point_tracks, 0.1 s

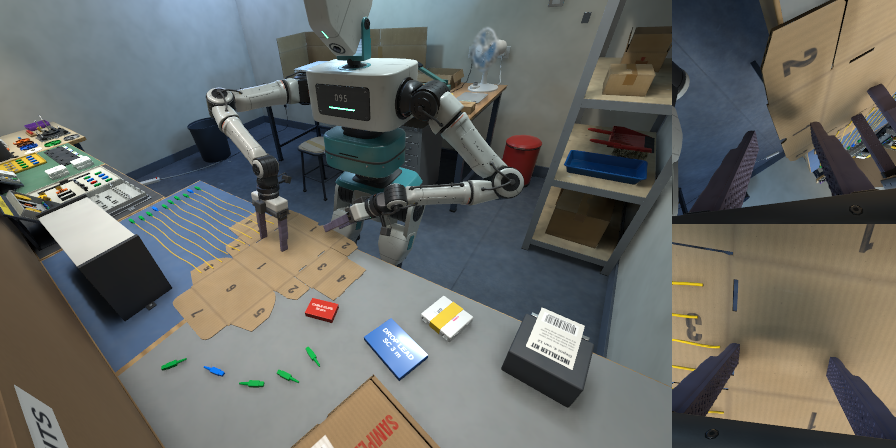R -210 56 1028, -1 87 50, 73 35 -58, 100. L -5 8 1042, -68 33 66, -66 14 -74, 60. Base. Camera 660, -11 -79 -60
0: (269.2, 207.9, 0.968)
1: (261.9, 233.2, 1.063)
2: (283.9, 246.7, 0.993)
10: (359.2, 212.9, 0.963)
11: (325.6, 227.0, 1.013)
12: (341.2, 223.6, 1.072)
base: (0.000, 0.000, 0.000)

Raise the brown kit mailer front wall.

0: (269.9, 211.0, 0.975)
1: (262.8, 235.7, 1.070)
2: (284.6, 249.4, 1.001)
10: (359.1, 213.5, 0.962)
11: (325.5, 227.6, 1.011)
12: (341.1, 224.1, 1.071)
base: (0.000, 0.000, 0.001)
